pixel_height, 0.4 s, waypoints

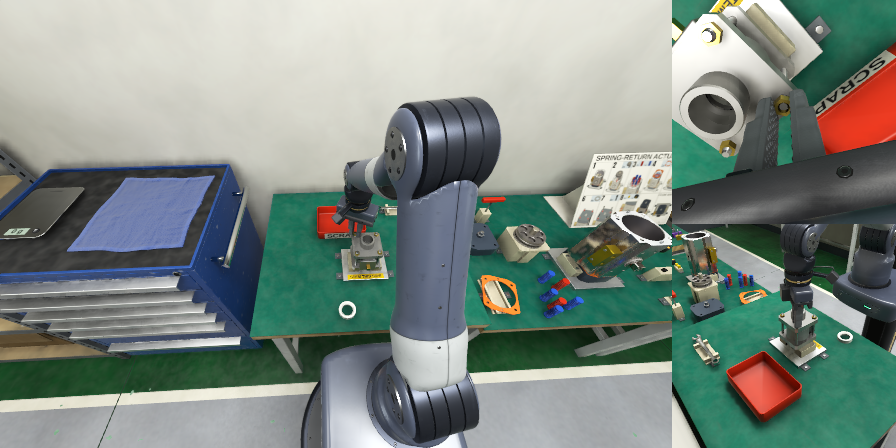R 61 607 478, 1 100 0, -91 0 41, 13. Base. Head -3 50. Camera 753, 0 77 64, 100 0 0

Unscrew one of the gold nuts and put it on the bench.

R354231147500462500497 B500500500 E500500
